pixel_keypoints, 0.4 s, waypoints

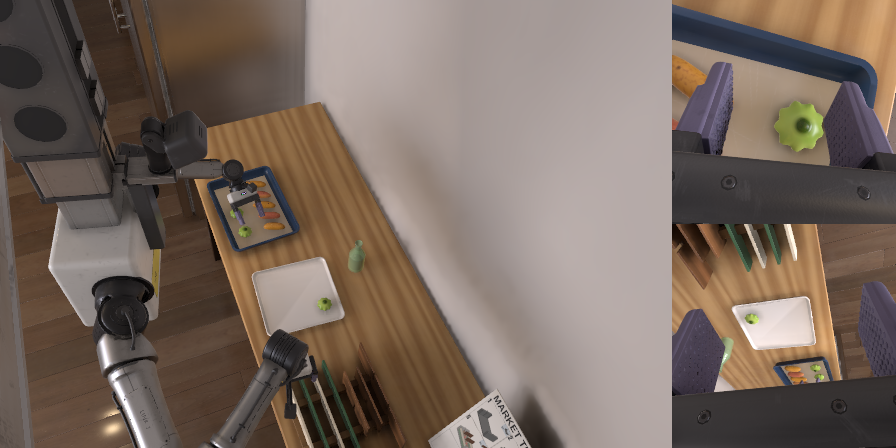R -105 356 1353, -1 54 84, -96 23 -16, 94. L -291 -23 2033, 37 92 10, -86 38 -34, 64. Base. Camera 2579, 5 -60 -80

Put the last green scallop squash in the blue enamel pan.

R450702500477719500429739500 L432478469430535470453523468
